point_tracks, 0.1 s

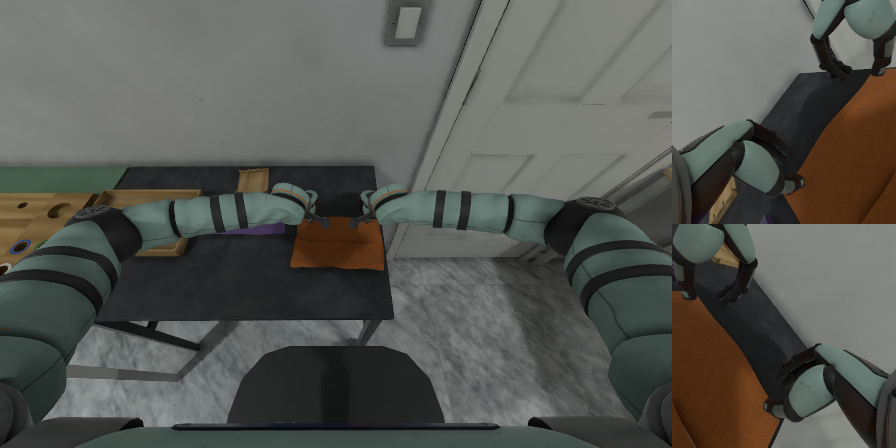R 83 -28 688, -1 52 86, -17 -84 51, 26, tips 13 20 105, 18 59 105, 3 59 105. L -67 -27 688, 1 52 85, -18 84 -51, 26, tips 13 -20 105, 18 -59 105, 3 -59 105. Base. Head 0 50. Camera 1386, 0 -56 -83
0: (369.8, 186.0, 0.585)
1: (366.2, 220.0, 0.676)
2: (362.4, 206.7, 0.700)
3: (0.013, 0.020, 0.105)
4: (0.018, 0.059, 0.105)
5: (0.003, 0.059, 0.105)
10: (306.9, 186.1, 0.585)
11: (309.6, 220.2, 0.676)
12: (313.2, 206.9, 0.700)
13: (0.013, -0.020, 0.105)
14: (0.018, -0.059, 0.105)
15: (0.003, -0.059, 0.105)
base: (0.000, 0.000, 0.000)
head: (-0.001, 0.874)

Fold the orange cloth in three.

0: (367.9, 188.0, 0.597)
1: (364.7, 221.8, 0.686)
2: (361.0, 208.7, 0.710)
10: (306.7, 187.5, 0.598)
11: (309.4, 221.4, 0.687)
12: (312.9, 208.5, 0.711)
14: (0.018, -0.059, 0.106)
